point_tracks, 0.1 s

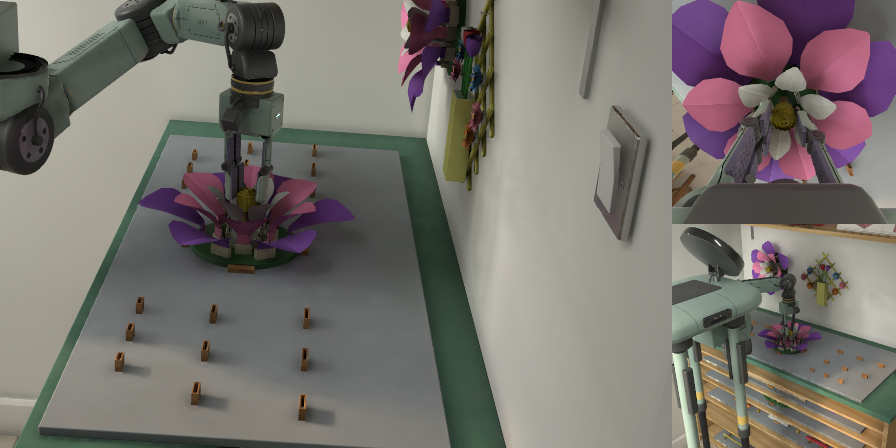R -134 -57 1621, -7 92 39, 94 19 -28, 31. Base. Camera 695, 8 -92 -39
0: (250.3, 110.0, 1.574)
1: (231.9, 182.7, 1.628)
2: (262.6, 188.7, 1.613)
base: (0.000, 0.000, 0.000)

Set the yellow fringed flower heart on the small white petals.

0: (251.3, 112.7, 1.576)
1: (239.1, 183.6, 1.637)
2: (256.5, 193.1, 1.606)
